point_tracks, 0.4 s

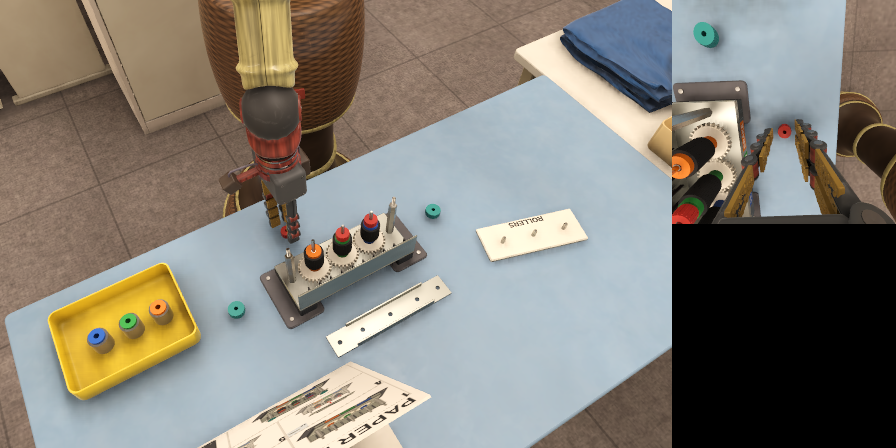R -88 1 953, 0 56 83, -51 -71 49, 35. Base. Camera 817, 0 -57 -82
0: (279.9, 181.2, 0.854)
1: (292.9, 234.5, 0.940)
2: (278.6, 212.5, 0.967)
base: (0.000, 0.000, 0.000)

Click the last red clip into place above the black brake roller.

0: (280.1, 184.4, 0.861)
1: (290.2, 233.0, 0.951)
2: (281.4, 219.4, 0.968)
